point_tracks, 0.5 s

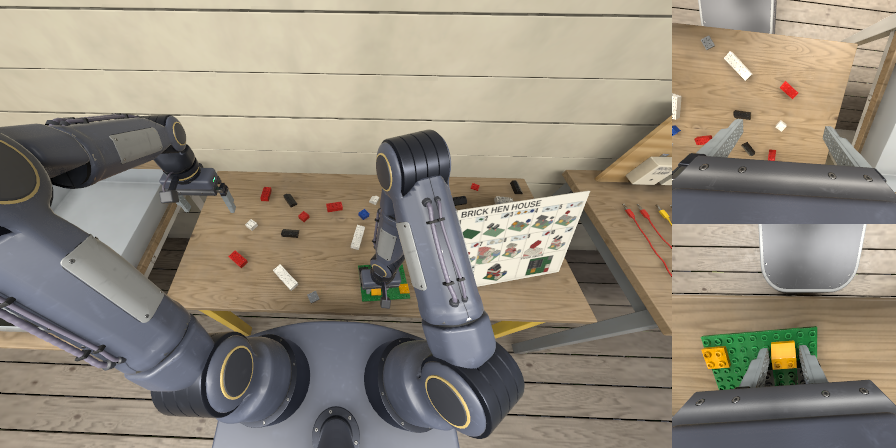R 132 215 829, 0 55 83, -100 6 -4, 41. L -333 -45 661, 0 55 83, -100 -2 1, 110. Base. Camera 834, 0 -55 -83
0: (380.4, 274.4, 0.729)
1: (384.2, 287.7, 0.830)
2: (365.7, 288.9, 0.828)
10: (185.5, 173.2, 0.561)
11: (183.6, 205.5, 0.661)
12: (232.8, 206.4, 0.660)
base: (0.000, 0.000, 0.000)

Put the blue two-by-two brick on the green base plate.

0: (381.7, 271.6, 0.716)
1: (386.7, 285.4, 0.817)
2: (365.2, 286.8, 0.814)
10: (185.6, 173.2, 0.561)
11: (183.6, 205.4, 0.662)
12: (232.8, 206.4, 0.660)
